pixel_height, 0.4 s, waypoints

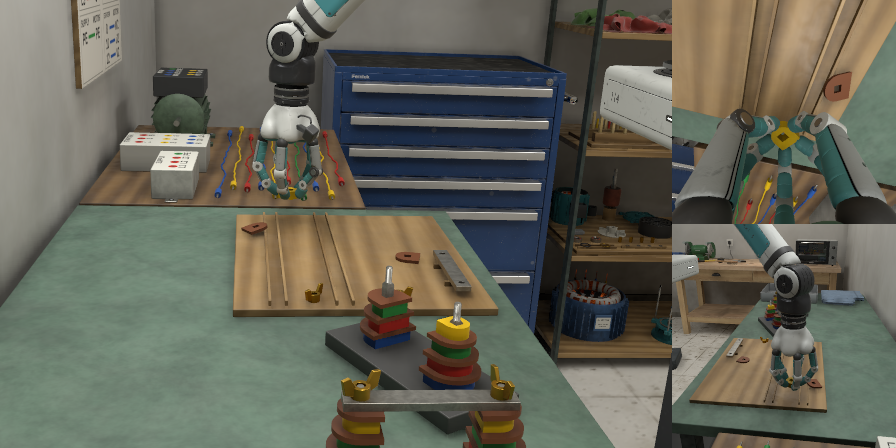R -67 381 1378, 0 100 0, -85 0 53, 29, tips 0 -22 146, 20 -6 147, 13 18 144, -13 19 147, -18 -6 146. Base. Camera 451, 1 31 95, 100 -4 0

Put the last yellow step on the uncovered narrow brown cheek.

R288183079500499500485t500511494i483503491m498495498r507483491l514504492 B500500500
